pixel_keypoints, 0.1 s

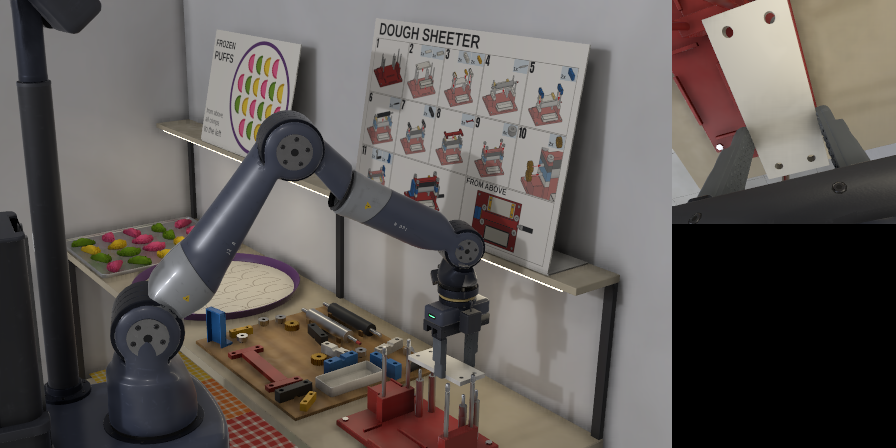R 208 247 1602, 0 95 30, 82 -17 54, 57. Base. Camera 1669, 0 -95 -31

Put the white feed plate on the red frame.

R621615498604716501633701498 B500500500
